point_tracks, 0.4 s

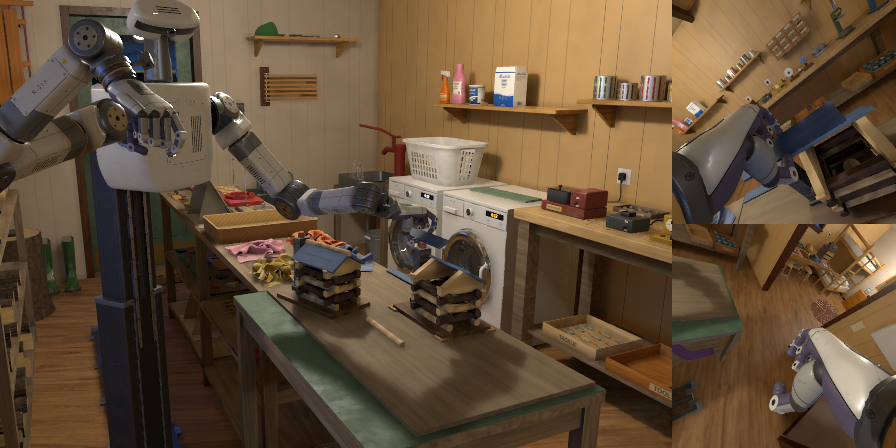R -315 -116 1070, 0 97 23, 90 10 -42, 28, tips 16 17 107, 16 77 108, 6 44 74, -10 40 66, -21 39 59. L 251 42 1714, 40 83 39, -81 52 -27, 19, tips 17 -23 107, 17 -69 108, 6 -45 63, -10 -42 56, -22 -42 51. Base. Camera 685, 0 -97 -23
0: (151.1, 87.1, 1.042)
1: (145.5, 156.2, 1.080)
2: (166.9, 157.7, 1.060)
3: (0.016, 0.017, 0.107)
4: (0.016, 0.077, 0.108)
5: (0.006, 0.044, 0.074)
6: (-0.010, 0.040, 0.066)
7: (-0.021, 0.039, 0.059)
10: (409.1, 202.0, 1.667)
11: (418.6, 241.5, 1.709)
12: (429.4, 234.2, 1.720)
13: (0.017, -0.023, 0.107)
14: (0.017, -0.069, 0.108)
15: (0.006, -0.045, 0.063)
16: (-0.010, -0.042, 0.056)
17: (-0.022, -0.042, 0.051)
base: (0.000, 0.000, 0.000)

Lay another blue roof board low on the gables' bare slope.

0: (151.0, 87.2, 1.041)
1: (145.5, 156.3, 1.080)
2: (166.9, 157.8, 1.060)
4: (0.016, 0.077, 0.107)
5: (0.006, 0.044, 0.073)
10: (414.3, 230.6, 1.625)
11: (429.1, 267.1, 1.671)
12: (435.5, 261.9, 1.677)
13: (0.017, -0.028, 0.105)
14: (0.018, -0.062, 0.105)
16: (-0.011, -0.042, 0.057)
